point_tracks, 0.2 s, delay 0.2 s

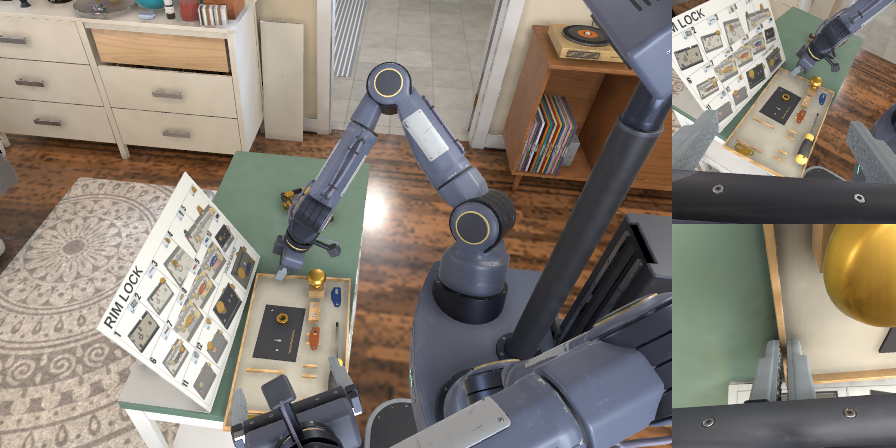R -138 122 1206, -40 65 65, -5 69 -72, 5. L -58 196 598, -23 -22 95, 94 -29 17, 110. Base. Camera 948, 3 -72 -69
0: (295.9, 241.8, 1.129)
1: (279.9, 268.5, 1.215)
2: (278.6, 276.0, 1.198)
10: (305.1, 447.5, 0.484)
11: (337.8, 365.4, 0.608)
12: (236.0, 401.5, 0.587)
base: (0.000, 0.000, 0.000)

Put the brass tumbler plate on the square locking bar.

0: (300.9, 232.7, 1.150)
1: (285.1, 259.4, 1.237)
2: (283.7, 265.2, 1.223)
10: (305.3, 447.3, 0.484)
11: (337.9, 365.2, 0.609)
12: (236.1, 401.3, 0.587)
